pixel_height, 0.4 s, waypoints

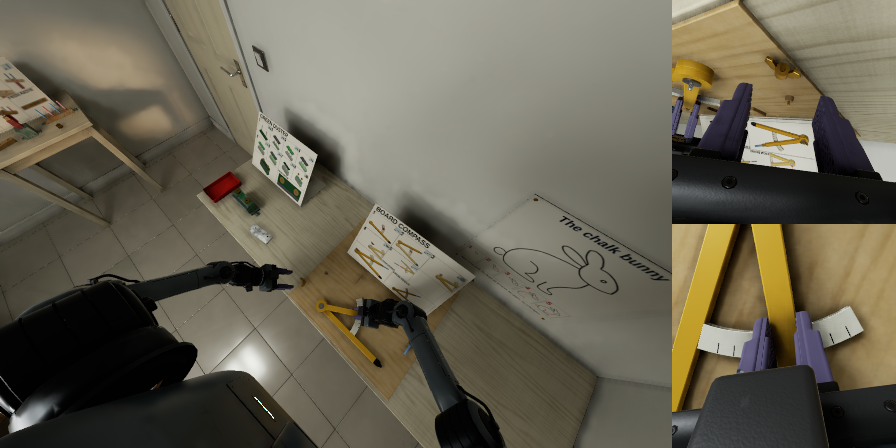R 89 976 85, -41 91 8, 20 0 98, 21. L -195 937 213, 70 71 8, -16 4 99, 51. Base. Camera 1010, 0 89 45, 100 0 0

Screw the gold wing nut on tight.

R357313034500500500481 L302281025504498500500 B500500500
